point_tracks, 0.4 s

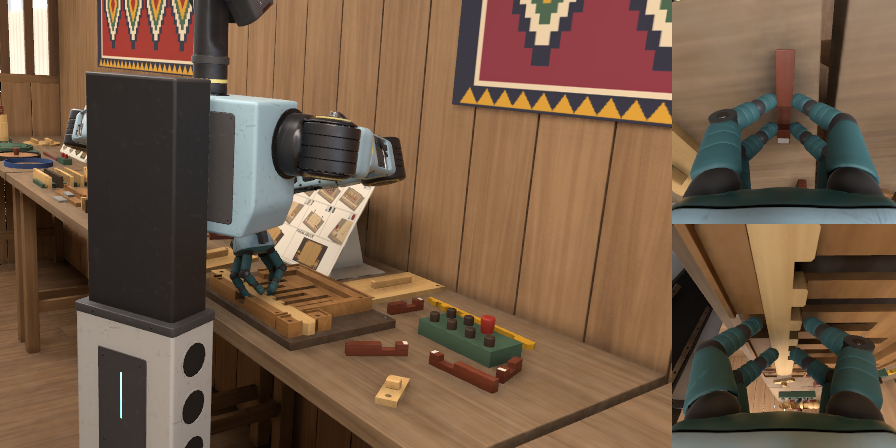R -154 138 1453, 21 97 -13, 80 -9 60, 42, tips 19 -30 131, 19 28 131, -19 14 127, -19 -14 128. L -500 38 1933, -6 98 21, -49 -22 85, 12, tips 19 14 131, 19 -14 131, -19 -14 131, -19 14 131. Base. Camera 1313, 6 -97 -22
0: (250.7, 233.4, 1.469)
1: (248.7, 291.1, 1.434)
2: (274.1, 286.8, 1.471)
3: (0.019, -0.030, 0.131)
4: (0.019, 0.028, 0.131)
5: (-0.019, 0.014, 0.127)
6: (-0.019, -0.014, 0.128)
10: (156.2, 194.3, 1.907)
11: (154.4, 235.2, 1.946)
12: (157.5, 237.9, 1.919)
13: (0.019, 0.014, 0.131)
14: (0.019, -0.014, 0.131)
15: (-0.019, -0.014, 0.131)
16: (-0.019, 0.014, 0.131)
base: (0.000, 0.000, 0.000)

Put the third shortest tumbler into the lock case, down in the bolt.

0: (254.7, 215.4, 1.459)
1: (249.6, 273.6, 1.422)
2: (280.4, 268.9, 1.467)
3: (0.019, -0.035, 0.131)
4: (0.019, 0.036, 0.131)
5: (-0.019, 0.035, 0.131)
6: (-0.019, -0.034, 0.131)
10: (156.2, 194.6, 1.907)
11: (154.9, 236.0, 1.942)
12: (156.8, 237.6, 1.925)
13: (0.019, -0.013, 0.114)
14: (0.019, 0.026, 0.101)
15: (-0.019, 0.026, 0.100)
16: (-0.019, -0.026, 0.101)
